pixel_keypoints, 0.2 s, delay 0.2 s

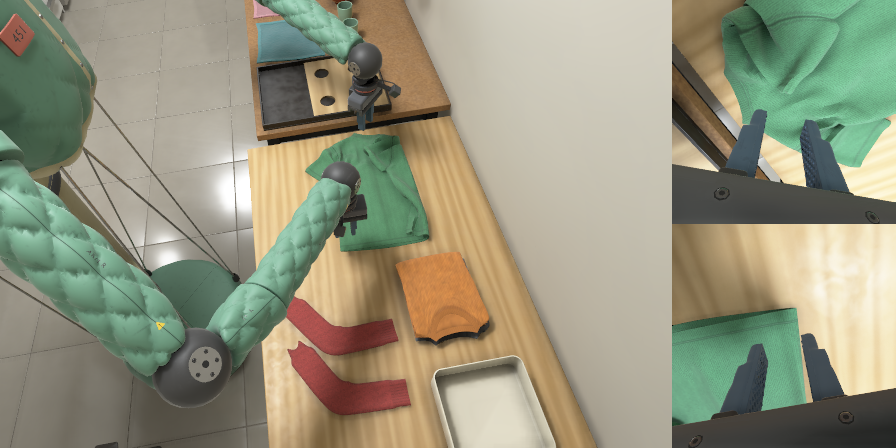R 23 19 1184, 6 55 83, -99 16 -3, 32. L 86 -300 1329, 6 56 83, -55 71 -44, 32. Base. Camera 1073, -6 -55 -83

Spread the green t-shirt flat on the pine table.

R506469500518507500498512500 L547305513544361511548344514 B500500500
